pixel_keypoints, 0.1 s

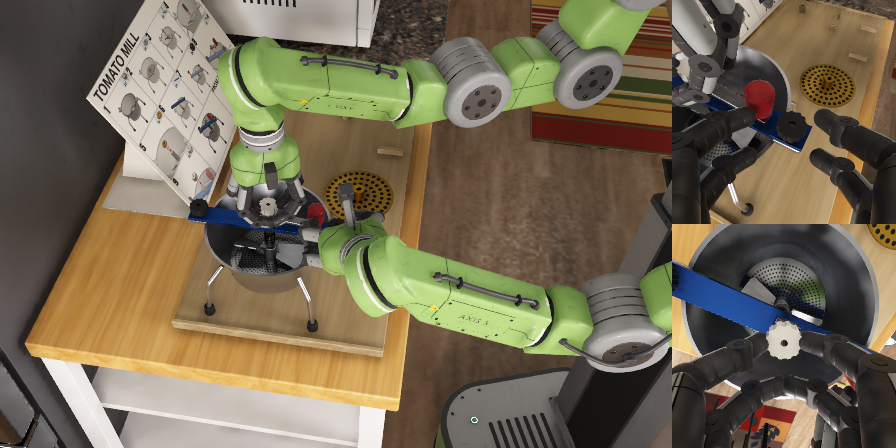R -97 -16 1078, 0 65 76, 96 -21 18, 20, tips 19 -18 146, 18 19 146, -18 5 141, -18 -5 140. L 0 11 1073, -22 -19 96, 96 -20 18, 44, tips 18 30 146, 18 -30 147, -18 -30 146, -18 30 146. Base. Camera 1003, 0 -65 -76

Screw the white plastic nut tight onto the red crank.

R426393500424482502441480497t500532482i500456472m500472482r500528482 L519537500519503500480516500t500501500i500500500m500500501r500500501 B500500500
